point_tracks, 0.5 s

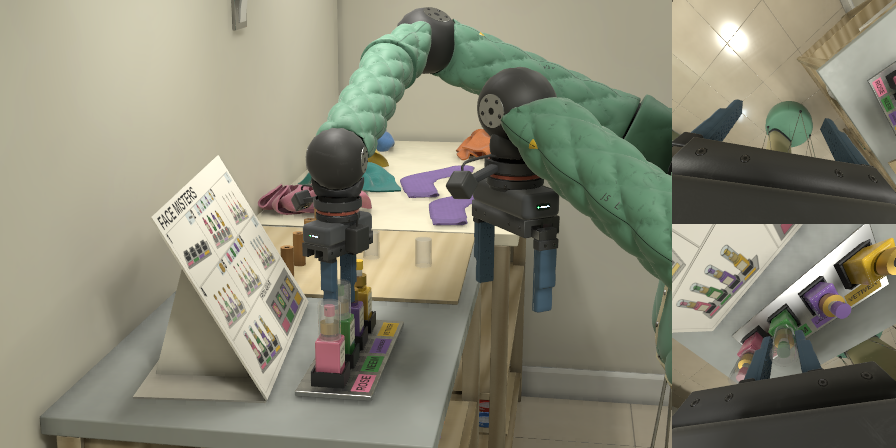R 5 108 1650, 2 97 26, 60 -22 77, 31. L 204 71 1296, 1 97 26, -41 -23 88, 110. Camera 642, -1 -97 -26
0: (336.9, 217.5, 1.619)
1: (327.7, 301.0, 1.630)
2: (348.6, 291.6, 1.670)
10: (514.2, 183.5, 1.265)
11: (481.8, 269.6, 1.354)
12: (543.6, 300.9, 1.239)

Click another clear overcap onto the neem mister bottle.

0: (336.9, 220.7, 1.620)
1: (324.9, 305.4, 1.627)
2: (351.4, 293.3, 1.677)
10: (514.2, 183.5, 1.265)
11: (481.8, 269.6, 1.354)
12: (543.6, 301.0, 1.239)
